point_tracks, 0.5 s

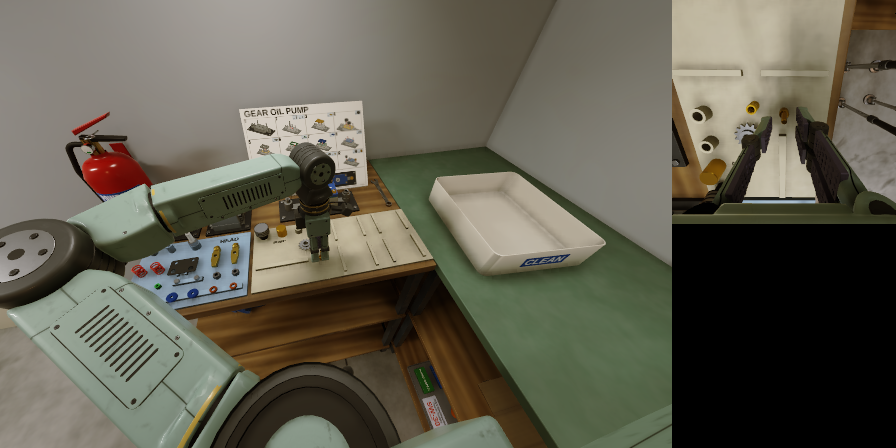R -46 67 590, 0 71 70, 22 68 -70, 30. Camera 512, 0 -71 -70
0: (314.9, 214.7, 0.506)
1: (316.2, 241.3, 0.608)
2: (319.3, 255.9, 0.573)

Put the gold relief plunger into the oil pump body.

0: (314.4, 215.0, 0.507)
1: (316.9, 244.9, 0.600)
2: (318.5, 252.5, 0.582)
